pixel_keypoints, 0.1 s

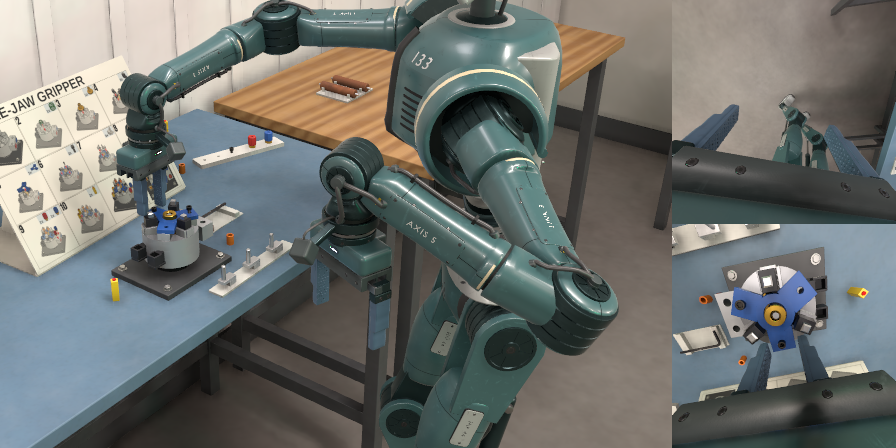R -330 -36 1749, -3 87 48, -52 40 -75, 36. L 15 117 1249, -2 87 49, -58 -41 70, 110. Base. Camera 945, 3 -87 -48

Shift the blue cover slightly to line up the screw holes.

R312380501326463501306481501 L513514500 B500500500
